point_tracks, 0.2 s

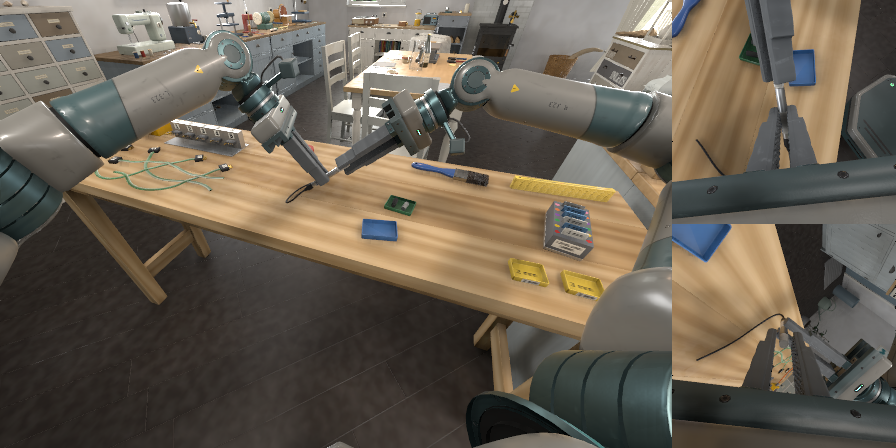R 20 -123 546, -82 43 38, -50 -21 -84, 21. L -30 -103 564, 58 61 54, -1 66 -75, 10. Camera 420, 0 -75 -66
0: (397.3, 131.2, 0.499)
1: (349.3, 167.6, 0.563)
2: (340.0, 159.7, 0.528)
10: (282.9, 130.4, 0.499)
11: (320.8, 179.0, 0.553)
12: (321.4, 171.6, 0.576)

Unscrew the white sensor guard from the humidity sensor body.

0: (397.1, 131.1, 0.499)
1: (350.1, 171.3, 0.555)
2: (339.1, 155.8, 0.537)
10: (282.8, 130.3, 0.499)
11: (320.9, 177.7, 0.557)
12: (321.3, 172.7, 0.572)
